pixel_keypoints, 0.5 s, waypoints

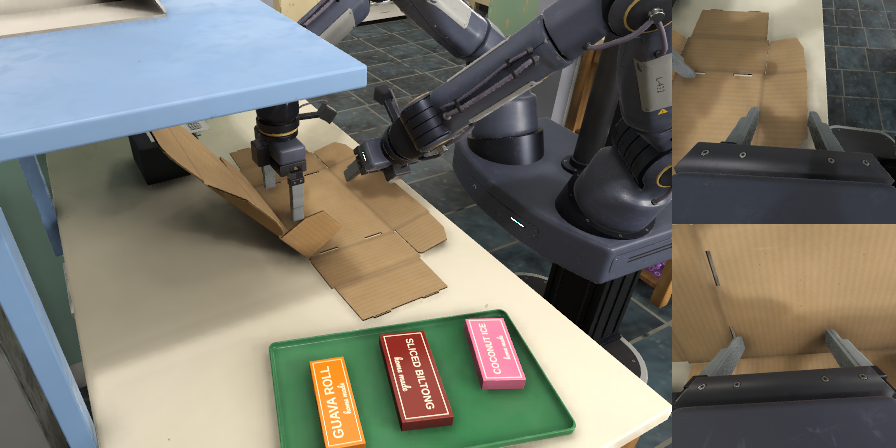R -94 -48 983, 0 82 57, 47 51 -72, 110. L 58 -99 1023, -35 23 91, 89 -23 40, 66. Base. Camera 542, -1 -82 -58

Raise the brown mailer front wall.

R443377510434441511463496508 L546360463534393467496405466 B500500500
